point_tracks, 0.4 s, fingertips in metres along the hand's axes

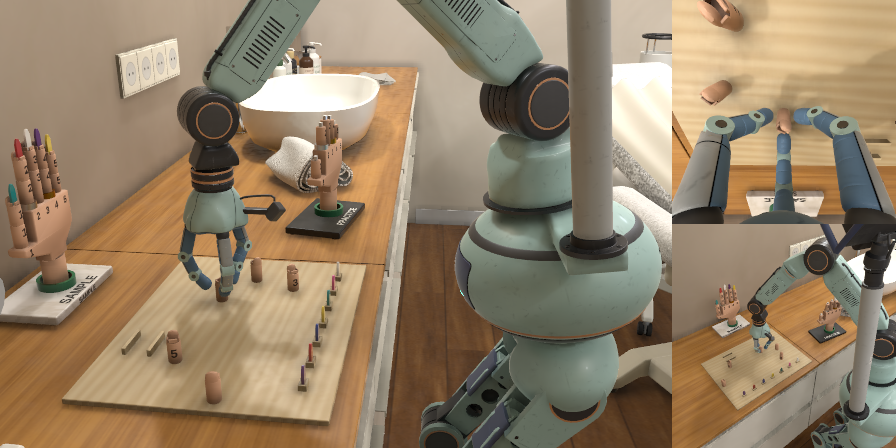R -174 86 1007, 1 93 36, -60 29 -74, 28, tips 0 -23 146, 19 11 146, -19 11 146. Base. Camera 482, -1 -93 -36
0: (213.8, 204.9, 0.965)
1: (231.2, 274.6, 1.025)
2: (207.7, 285.9, 0.989)
3 thumb: (0.000, -0.023, 0.146)
4 index: (0.019, 0.011, 0.146)
5 middle: (-0.019, 0.011, 0.146)
base: (0.000, 0.000, 0.000)

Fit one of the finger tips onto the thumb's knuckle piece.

0: (213.9, 206.4, 0.965)
1: (229.2, 276.9, 1.023)
2: (209.7, 286.2, 0.993)
3 thumb: (0.000, -0.018, 0.146)
4 index: (0.015, 0.009, 0.146)
5 middle: (-0.015, 0.009, 0.146)
